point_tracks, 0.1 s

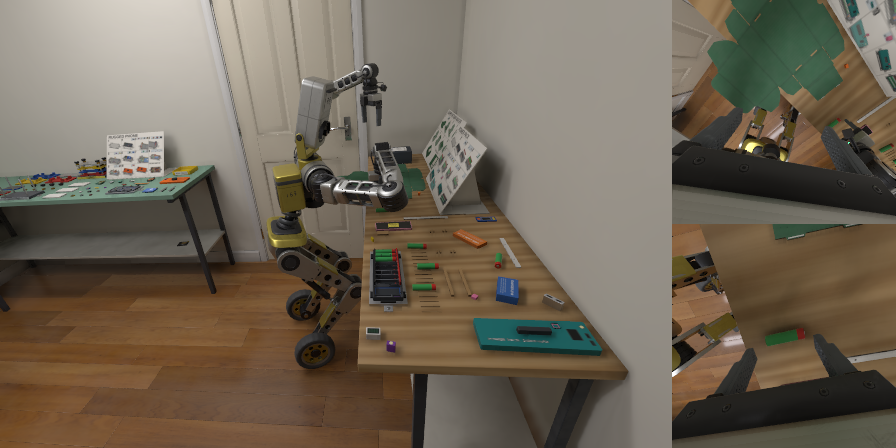R 197 -103 1361, 8 88 46, 99 -5 -9, 80. L 163 -469 1483, 9 88 46, 45 38 -81, 110. Base. Camera 612, -9 -88 -46
0: (381.3, 171.1, 1.306)
1: (369.9, 199.1, 1.366)
2: (393.8, 197.8, 1.356)
10: (369.5, 92.5, 1.427)
11: (378.4, 122.3, 1.430)
12: (363.2, 118.7, 1.536)
base: (0.000, 0.000, 0.000)

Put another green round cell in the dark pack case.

0: (381.5, 173.3, 1.309)
1: (370.1, 201.1, 1.369)
2: (394.0, 199.9, 1.360)
